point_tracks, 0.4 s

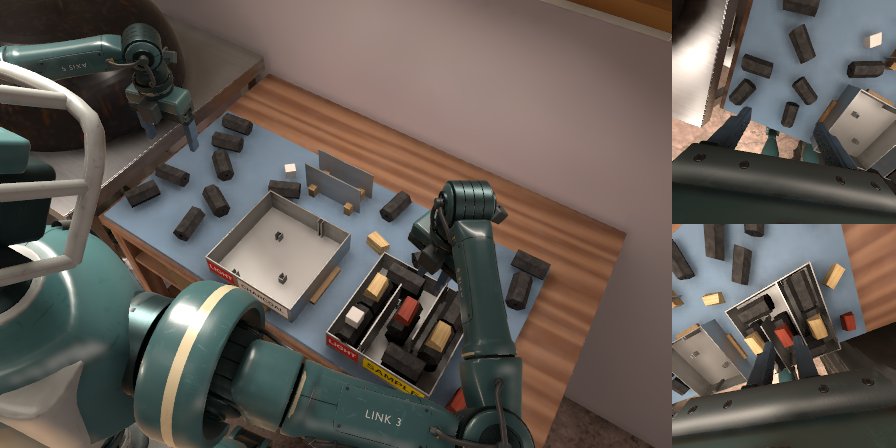R 162 88 861, -6 56 83, 67 64 -38, 26. L -330 -173 1033, -1 60 80, 93 29 -20, 87. Base. Camera 944, 1 -60 -80
0: (449.3, 237.3, 0.762)
1: (421.3, 266.1, 0.870)
2: (441.8, 284.7, 0.852)
10: (155.5, 88.8, 0.938)
11: (194.7, 143.9, 1.022)
12: (148.6, 130.3, 1.044)
base: (0.000, 0.000, 0.000)

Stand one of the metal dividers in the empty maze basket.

0: (434.3, 220.2, 0.830)
1: (412.4, 246.4, 0.941)
2: (424.8, 265.5, 0.921)
10: (153.9, 98.3, 0.985)
11: (191.2, 150.7, 1.069)
12: (147.7, 136.8, 1.092)
